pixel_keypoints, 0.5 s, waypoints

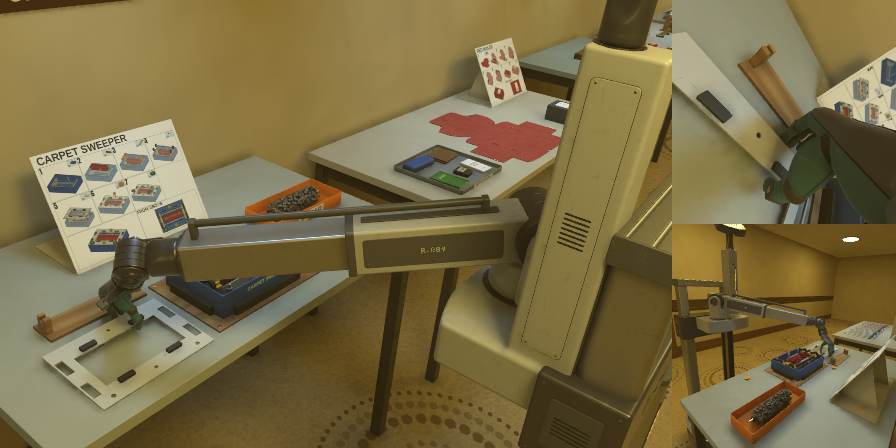R -458 207 1430, 15 79 60, -80 -26 54, 58, tips 15 11 122, 21 84 123, 4 84 123, -13 85 119, -28 86 105. Base. Camera 912, 8 -88 -48

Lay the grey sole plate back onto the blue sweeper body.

R271579500298645506284635494t500511500i500492500m500489500r500486500l500487503 B500500500
